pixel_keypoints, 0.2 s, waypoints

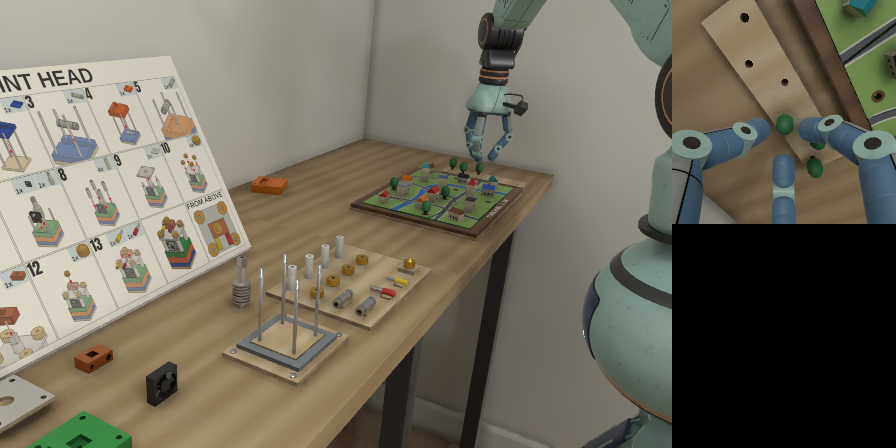R 315 -153 1345, -7 93 36, -100 -6 -2, 26, tips 0 -21 147, 18 11 147, -18 10 147. Base. Camera 380, 7 -93 -36

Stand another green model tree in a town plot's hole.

R651322505t500499500i500500500m500500500 B500500500
